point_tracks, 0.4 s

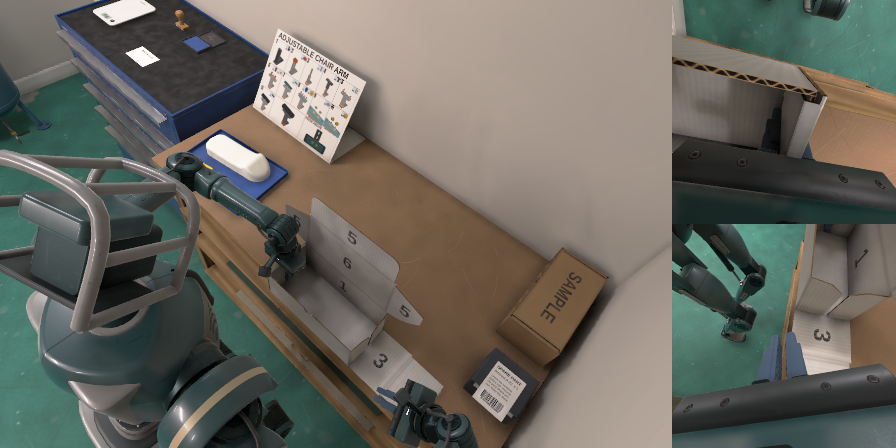R 99 375 903, -55 0 84, 42 -86 28, 8. L -138 138 1157, -6 59 80, -72 -58 38, 9. Base. Camera 1845, 5 -59 -80
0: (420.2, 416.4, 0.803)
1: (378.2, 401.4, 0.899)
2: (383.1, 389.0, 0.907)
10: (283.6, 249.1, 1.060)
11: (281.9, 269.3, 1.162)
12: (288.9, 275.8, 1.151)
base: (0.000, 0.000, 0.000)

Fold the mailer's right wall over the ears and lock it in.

0: (419.7, 446.1, 0.819)
1: (377.1, 412.1, 0.911)
2: (387.3, 402.3, 0.920)
10: (283.6, 249.2, 1.060)
11: (283.0, 270.3, 1.160)
12: (287.9, 274.8, 1.153)
